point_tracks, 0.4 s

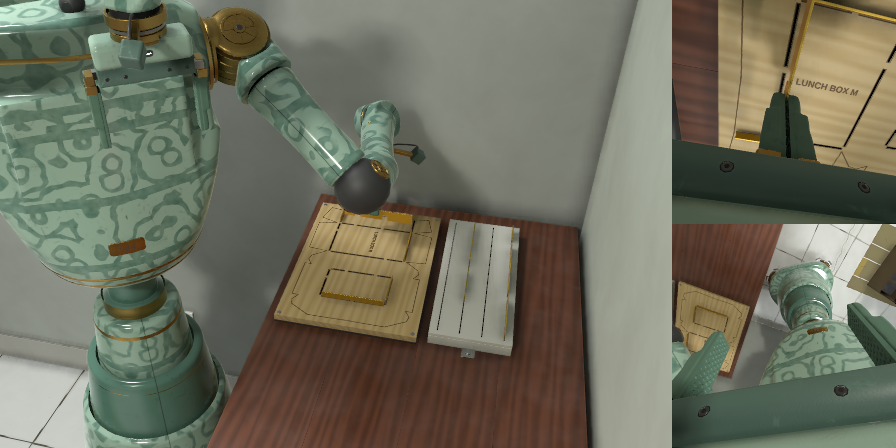R -226 -120 918, 0 81 59, -93 22 -30, 110. L 83 -33 1575, 1 80 59, -26 58 -78, 1. Base. Camera 961, 0 -80 -59
0: (138.2, 34.1, 0.847)
1: (205.0, 117.0, 0.937)
2: (100.4, 136.3, 0.898)
10: (375.4, 159.4, 1.503)
11: (372.9, 210.2, 1.567)
12: (375.0, 204.7, 1.583)
base: (0.000, 0.000, 0.000)

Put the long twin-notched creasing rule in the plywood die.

0: (138.2, 34.2, 0.847)
1: (205.1, 117.0, 0.937)
2: (100.6, 136.4, 0.898)
10: (372.5, 167.3, 1.519)
11: (370.4, 217.2, 1.582)
12: (372.2, 211.9, 1.598)
